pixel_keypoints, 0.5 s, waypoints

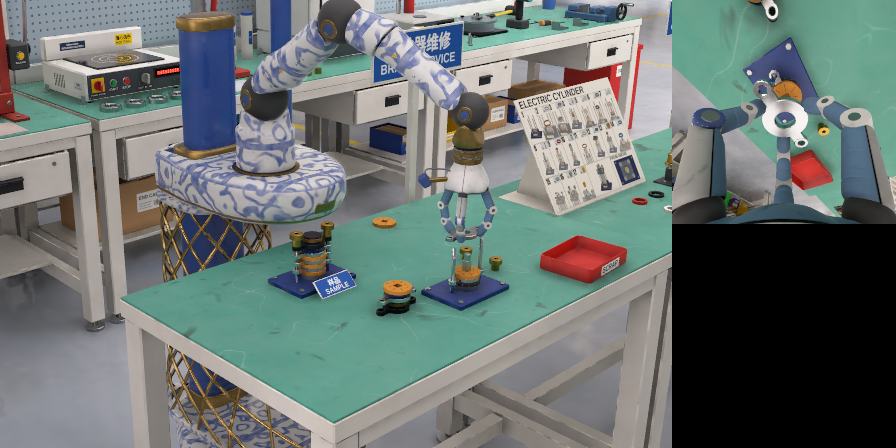R 263 14 1983, 0 94 35, 29 -33 90, 49, tips 0 -31 146, 29 16 146, -29 16 146. Base. Camera 848, 1 -94 -35

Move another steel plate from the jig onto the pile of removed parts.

R582445476576536480583523474t500513495i479490492m522490492 B500500500
